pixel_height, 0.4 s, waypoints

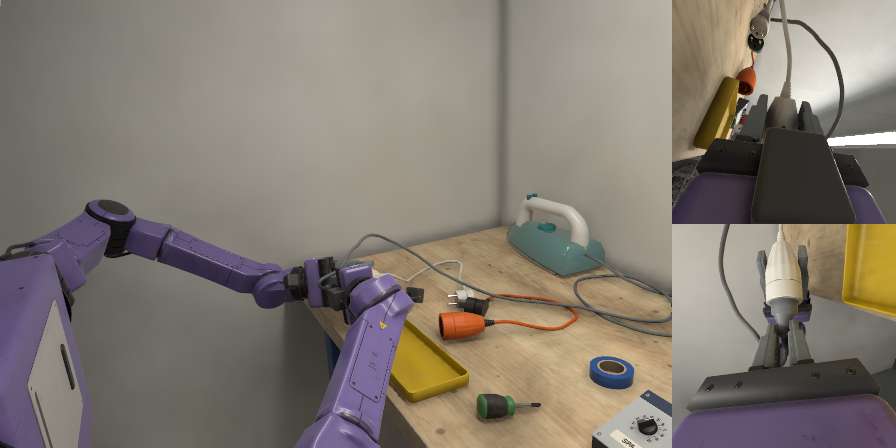R -27 411 905, -30 24 92, 9 97 -23, 17. L 26 438 991, 98 -8 -20, -2 -96 29, 45. Camera 529, -3 31 95, 100 9 0

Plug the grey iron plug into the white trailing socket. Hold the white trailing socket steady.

R346286113500503499483 L367278092500502499490
